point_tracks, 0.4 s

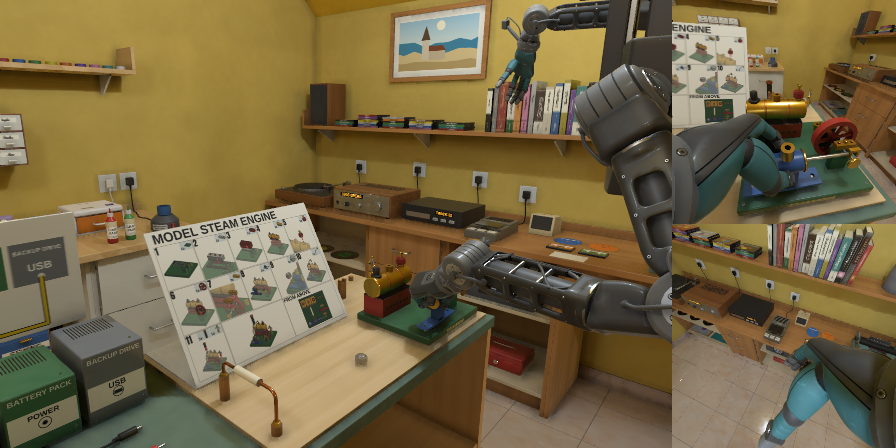R 535 -419 1493, -49 85 19, 59 16 79, 96, tips 15 -12 123, 21 106 124, 4 106 125, -13 107 122. L 227 179 1057, 32 68 66, 82 15 -55, 11, tips 15 -33 123, 23 -60 124, 6 -59 124, -10 -43 56. Base. Camera 503, 1 -97 -24
0: (525.1, 56.4, 1.470)
1: (497.9, 83.8, 1.446)
2: (508.9, 97.9, 1.539)
3: (0.015, -0.012, 0.123)
4: (0.021, 0.106, 0.124)
5: (0.004, 0.106, 0.125)
6: (-0.013, 0.107, 0.122)
10: (425.7, 270.1, 0.978)
11: (442.7, 304.4, 1.048)
12: (429.6, 300.9, 1.066)
13: (0.015, -0.033, 0.123)
14: (0.023, -0.060, 0.124)
15: (0.006, -0.059, 0.124)
16: (-0.010, -0.043, 0.056)
base: (0.000, 0.000, 0.000)

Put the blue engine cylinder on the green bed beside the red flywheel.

0: (525.1, 56.4, 1.470)
1: (497.9, 83.7, 1.447)
2: (508.9, 97.8, 1.539)
10: (425.3, 272.8, 0.981)
11: (440.1, 306.4, 1.054)
12: (431.8, 304.3, 1.065)
13: (0.020, -0.058, 0.113)
14: (0.021, -0.044, 0.118)
15: (0.005, -0.050, 0.121)
16: (-0.010, -0.042, 0.056)
